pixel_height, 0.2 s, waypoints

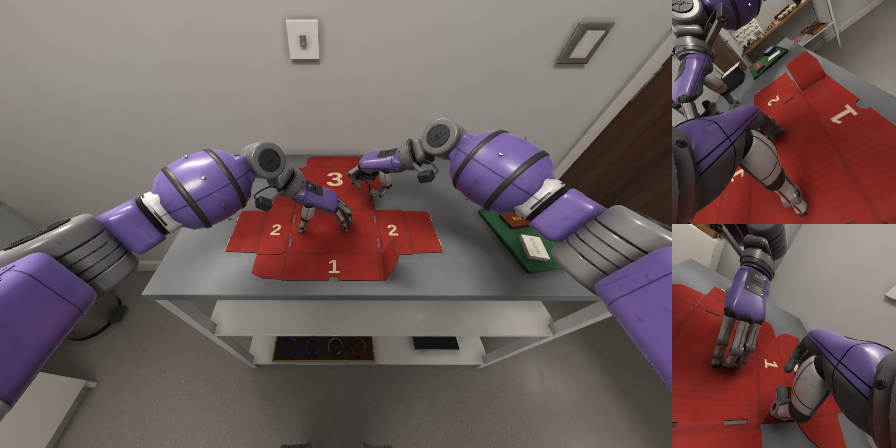R 75 380 458, -18 98 10, -88 -21 42, 13, tips 17 27 107, 17 65 107, 6 44 75, -10 40 66. L -30 428 372, 3 100 2, -100 3 -9, 96, tips 14 11 123, 21 -101 126, 4 -100 124, -12 -103 122. Base. Head 0 48. Camera 442, 0 74 67, 100 0 0

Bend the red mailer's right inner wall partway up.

R397201062499488501499t500501499i500500500m500500500r500500500 L322232000499500503486t501495501i500500501m500500501r500500500 B500500500
